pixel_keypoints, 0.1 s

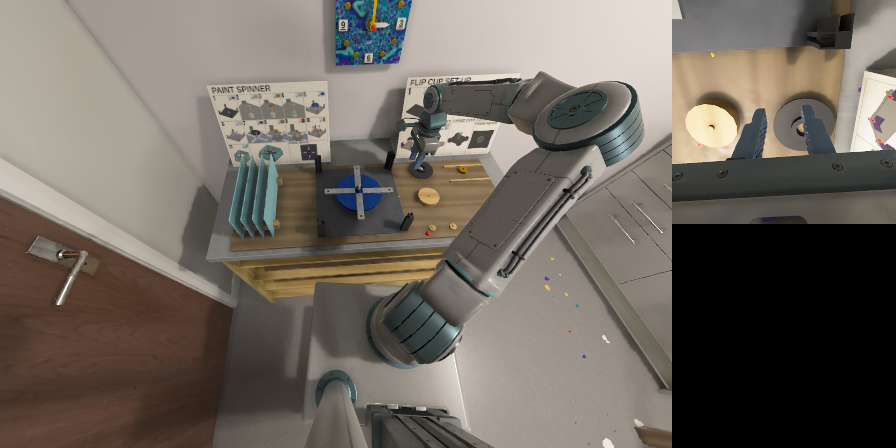R 279 -222 793, -1 51 86, -11 -85 51, 35. Base. Camera 660, 0 -51 -86

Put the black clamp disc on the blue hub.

R598356520589407518583392517 B500500500
